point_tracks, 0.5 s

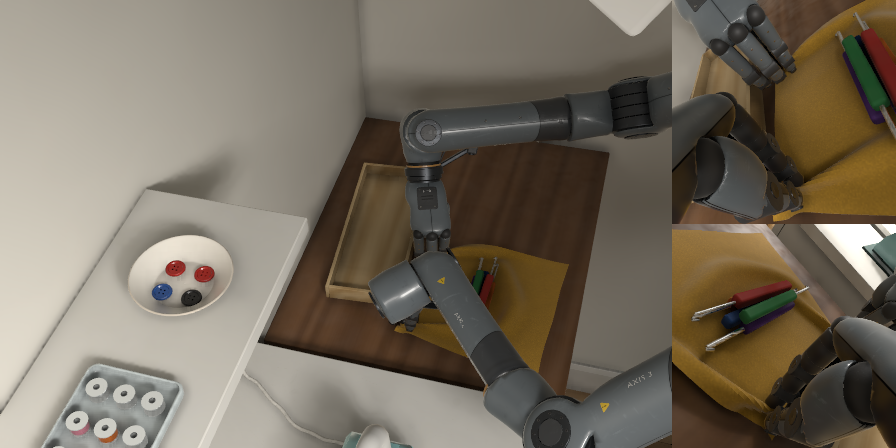R 179 48 1695, 8 70 71, 1 71 -70, 0, tips 16 39 124, 24 52 125, 6 51 125, -13 49 121. L 124 158 1594, 8 69 72, -3 72 -69, 0, tips 16 -39 125, 24 -51 125, 6 -50 126, -13 -48 121. Base. Camera 1275, -8 -70 -71
0: (435.8, 201.9, 1.610)
1: (435.7, 246.2, 1.702)
2: (436.7, 254.5, 1.688)
3: (0.016, 0.039, 0.124)
4: (0.024, 0.052, 0.125)
5: (0.006, 0.051, 0.125)
6: (-0.013, 0.049, 0.121)
10: (407.4, 270.6, 1.508)
11: (409.4, 322.7, 1.587)
12: (409.1, 313.2, 1.601)
13: (0.016, -0.039, 0.125)
14: (0.024, -0.051, 0.125)
15: (0.006, -0.050, 0.126)
16: (-0.013, -0.048, 0.121)
base: (0.000, 0.000, 0.000)

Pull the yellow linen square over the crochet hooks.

0: (445.1, 193.3, 1.588)
1: (446.1, 238.7, 1.680)
2: (444.1, 246.9, 1.667)
3: (0.023, 0.083, 0.099)
4: (0.022, 0.028, 0.112)
5: (0.006, 0.037, 0.117)
6: (-0.013, 0.047, 0.121)
10: (417.2, 263.0, 1.486)
11: (417.4, 316.3, 1.565)
12: (420.0, 306.9, 1.579)
13: (0.023, -0.082, 0.100)
14: (0.022, -0.025, 0.111)
15: (0.006, -0.036, 0.117)
16: (-0.013, -0.047, 0.121)
